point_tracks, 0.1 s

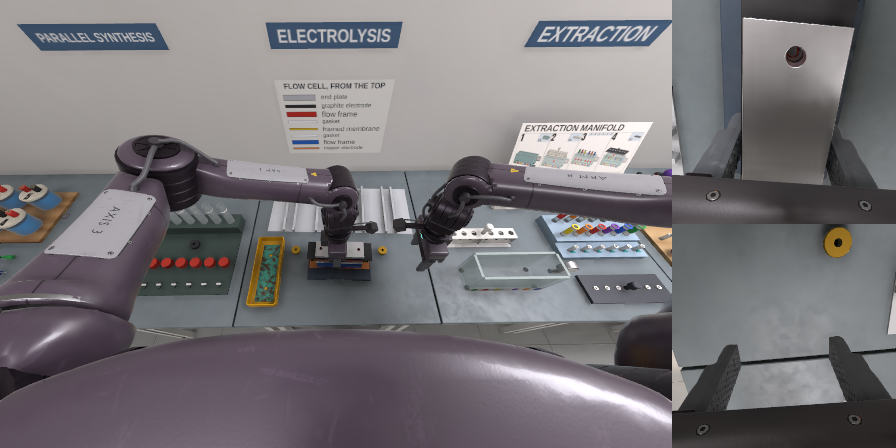R 230 86 628, 0 54 84, 0 -84 54, 70. L 4 91 682, -1 54 84, -2 84 -54, 57. Base. Head 0 57. Camera 1546, 0 -54 -84
0: (432.9, 232.0, 0.527)
1: (420.5, 268.9, 0.604)
2: (414.1, 239.3, 0.652)
10: (336.8, 233.0, 0.581)
11: (335.9, 264.8, 0.661)
12: (336.4, 241.7, 0.703)
base: (0.000, 0.000, 0.000)
head: (0.001, 0.999)

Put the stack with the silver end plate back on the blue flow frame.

0: (432.8, 232.0, 0.527)
1: (420.4, 268.9, 0.604)
2: (414.1, 239.3, 0.652)
10: (336.4, 233.5, 0.583)
11: (335.9, 263.7, 0.665)
12: (336.4, 243.3, 0.702)
head: (0.002, 0.997)
